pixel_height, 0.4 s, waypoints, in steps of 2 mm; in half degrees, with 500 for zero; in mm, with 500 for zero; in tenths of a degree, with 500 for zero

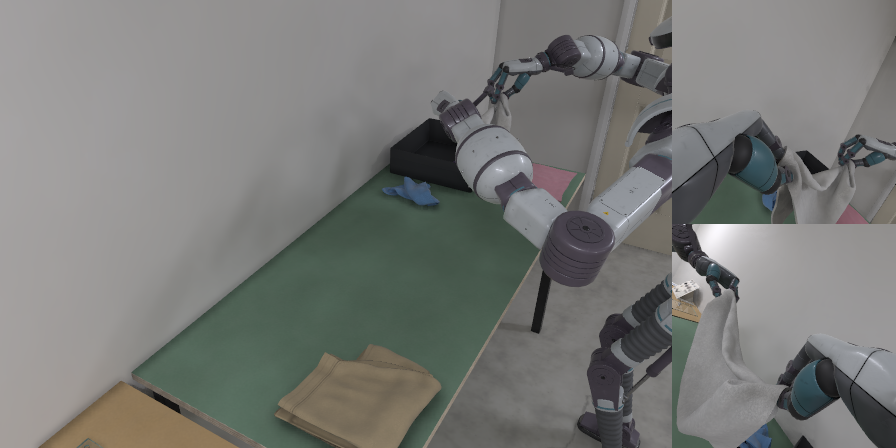R 510 674 1865, -49 87 -4, -87 -50 -7, 0, tips 19 48 152, 31 64 155, 5 61 153. L 340 622 1589, 51 56 66, 65 24 -72, 0, tips 23 -48 153, 30 -64 155, 6 -62 153. Base. Camera 1905, -1 52 85, 100 2 0

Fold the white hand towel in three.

R494113589501505492500t506535484i497474487m501492496 L462095671497495518501t503465483i498526488m501509496 B500500500
